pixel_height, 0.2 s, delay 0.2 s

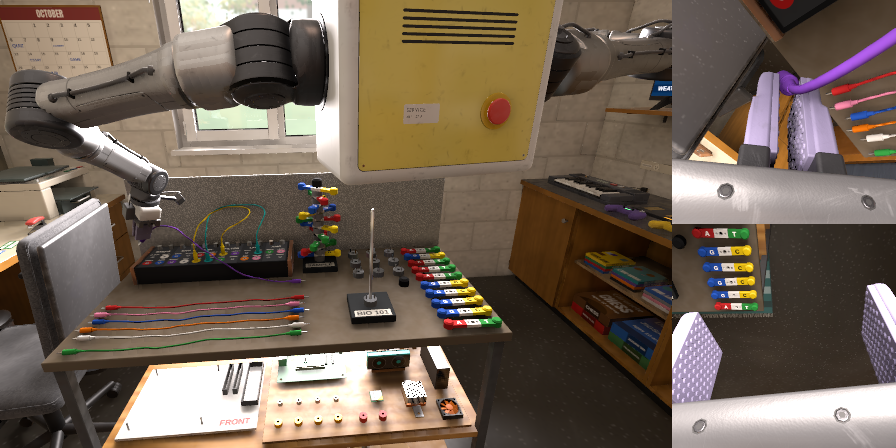R 446 57 1024, 0 100 0, 97 0 25, 94. L -546 361 892, -34 93 10, 65 32 -69, 10. Camera 528, 0 36 93, 100 1 0

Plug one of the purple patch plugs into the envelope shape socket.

R494110471 L148223189518478477491
